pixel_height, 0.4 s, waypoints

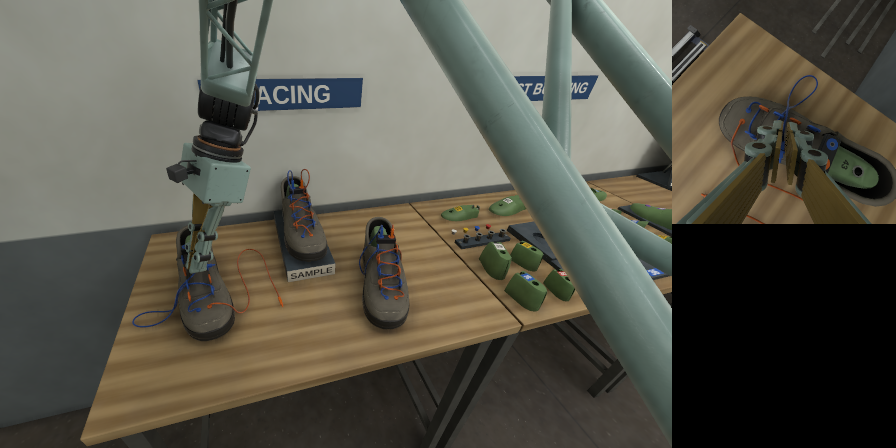R -285 449 500, -28 93 -22, -69 -5 72, 5. Camera 585, 2 56 83, 100 -3 0

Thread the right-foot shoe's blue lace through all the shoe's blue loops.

R196262130520499480495
